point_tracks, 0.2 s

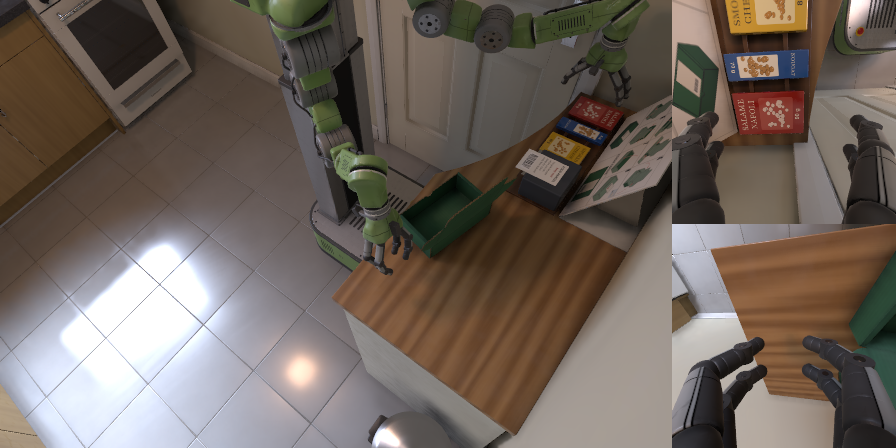R 135 87 1132, 27 75 60, 71 -58 41, 42, tips 18 -29 146, 18 29 147, -18 29 147, -18 -29 147. L 739 -388 1334, 16 51 84, -71 -53 46, 126, tips 19 80 143, 18 -80 143, -18 -80 143, -18 80 143. Base. Camera 1962, -14 -50 -85
0: (380.2, 221.3, 1.060)
1: (382.2, 266.6, 1.119)
2: (399.0, 251.1, 1.144)
3: (0.018, -0.029, 0.146)
4: (0.018, 0.029, 0.147)
5: (-0.018, 0.029, 0.147)
6: (-0.018, -0.029, 0.147)
10: (607.4, 52.9, 1.233)
11: (569.6, 77.3, 1.367)
12: (619.0, 97.7, 1.300)
13: (0.019, 0.080, 0.143)
14: (0.018, -0.080, 0.143)
15: (-0.018, -0.080, 0.143)
16: (-0.018, 0.080, 0.143)
base: (0.000, 0.000, 0.000)

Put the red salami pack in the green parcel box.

0: (380.4, 221.5, 1.060)
1: (382.4, 266.8, 1.119)
2: (399.1, 251.2, 1.144)
5: (-0.018, 0.029, 0.146)
10: (619.0, 55.0, 1.228)
11: (578.0, 79.7, 1.361)
12: (629.2, 99.2, 1.299)
13: (0.019, 0.081, 0.143)
16: (-0.018, 0.081, 0.143)
